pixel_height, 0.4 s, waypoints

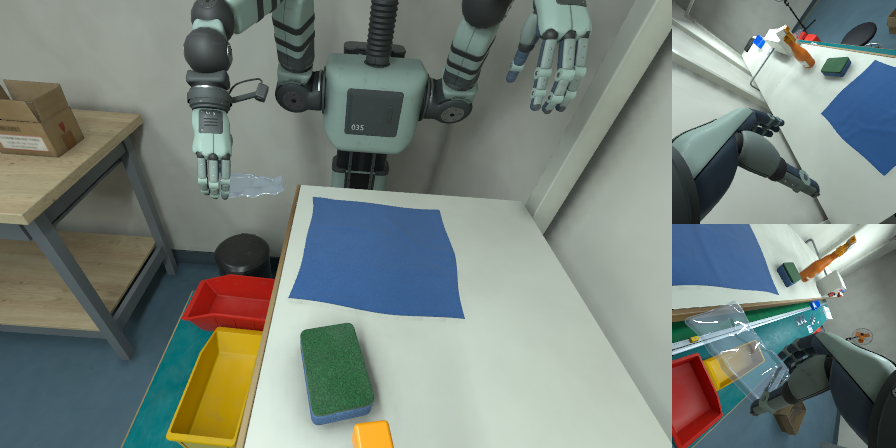R -173 330 473, -11 99 -3, 23 0 -97, 59, tips 13 -6 105, 18 66 106, 3 65 106, -10 60 102. L 253 138 444, 0 100 0, 4 0 100, 81, tips 13 10 103, 18 -89 104, 3 -89 105, -11 -90 102. Camera 757, 4 65 76, 100 -6 0

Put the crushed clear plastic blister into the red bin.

R204204357499519505485t500515503i500491499m500494499r500499500 L525087619500500500500
